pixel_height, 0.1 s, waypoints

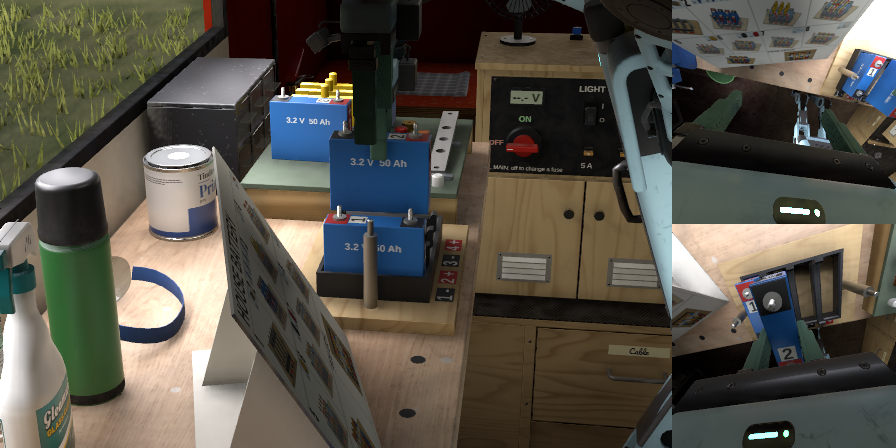R 51 462 1369, 0 100 0, 16 0 99, 36. L 33 325 1060, 0 100 0, 17 0 99, 110. Base. Camera 669, -1 39 92, 100 2 0

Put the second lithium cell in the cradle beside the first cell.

R380156190500500500464 L374112345500500500500 B500500500
